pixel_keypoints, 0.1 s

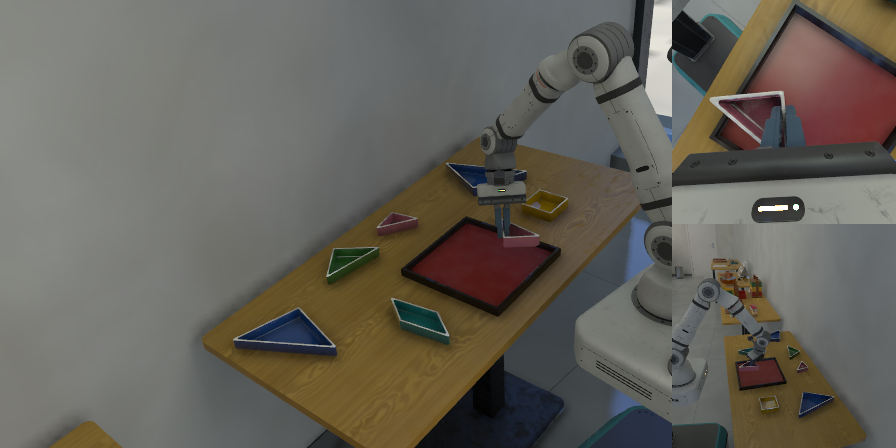R 405 22 1756, 8 99 15, -99 6 16, 5. Base. Camera 1127, -14 -83 -54

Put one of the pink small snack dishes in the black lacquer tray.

R668434520677504520670505519 B500500500
